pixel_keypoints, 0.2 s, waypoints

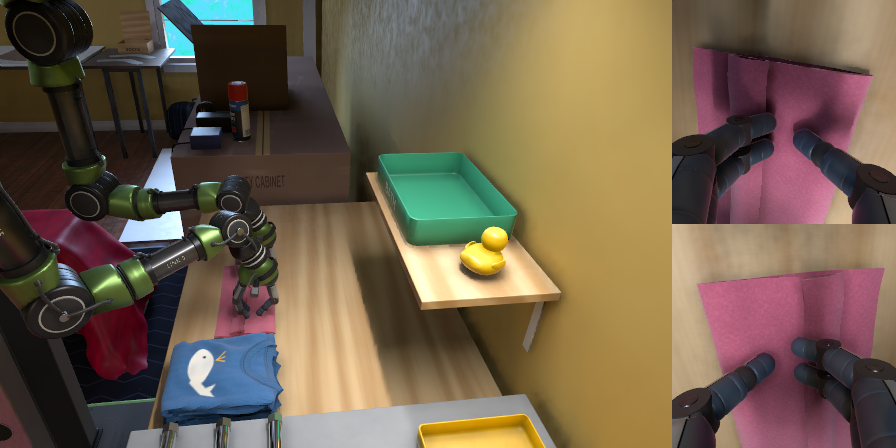R -199 207 1103, -19 85 49, -97 -10 -20, 13, tips 0 -16 145, 12 14 147, -12 15 146. L -221 126 1237, -19 85 49, 97 7 25, 13, tips 0 16 146, 12 -15 147, -12 -15 147. Base. Camera 776, 2 -86 -51

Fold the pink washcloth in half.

R421568500425628501407627500t500495500i500504500m500504500 L422513500425569501409568499t500505500i500497500m500497500 B500500500
